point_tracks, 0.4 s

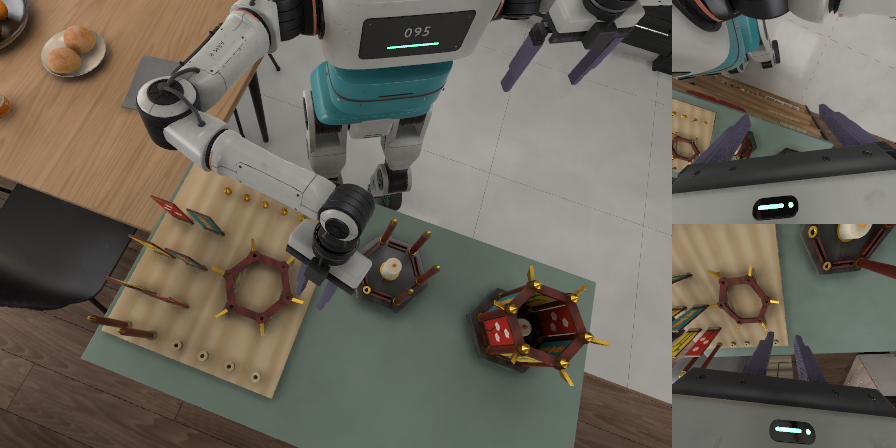R -45 132 730, -23 57 79, 83 54 -15, 38. L 392 -275 742, -5 33 94, 99 -13 10, 128. Base. Camera 1772, 5 -33 -94
0: (324.6, 262.0, 0.635)
1: (298.4, 285.0, 0.734)
2: (323.6, 302.5, 0.725)
10: (581.8, 27.8, 0.629)
11: (576.9, 74.7, 0.749)
12: (504.2, 82.1, 0.734)
base: (0.000, 0.000, 0.000)

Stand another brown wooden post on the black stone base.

0: (263.0, 269.0, 0.630)
1: (244.1, 290.4, 0.729)
2: (269.8, 309.5, 0.719)
10: (581.8, 27.8, 0.628)
11: (577.0, 74.7, 0.749)
12: (504.3, 82.1, 0.734)
